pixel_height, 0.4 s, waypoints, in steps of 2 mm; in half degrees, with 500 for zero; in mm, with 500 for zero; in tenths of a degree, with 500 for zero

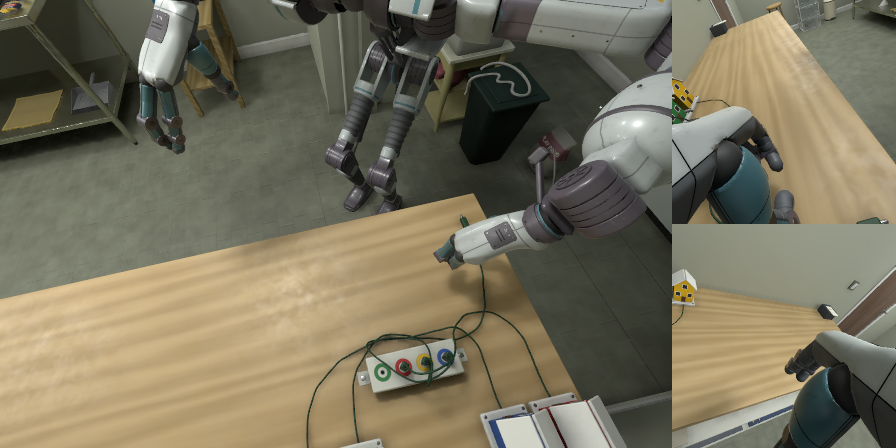R -268 368 441, 0 100 0, -56 0 -83, 119, tips 21 -14 152, 30 130 154, 6 130 155. L 209 617 277, 1 97 23, 94 -9 34, 15, tips 24 -33 133, 26 -83 135, 9 -55 93. Base. Camera 1540, -8 87 49, 100 9 0

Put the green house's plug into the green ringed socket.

R202116586t500500500 L474233447544523521499t500500500i500500500m500500500 B500500500
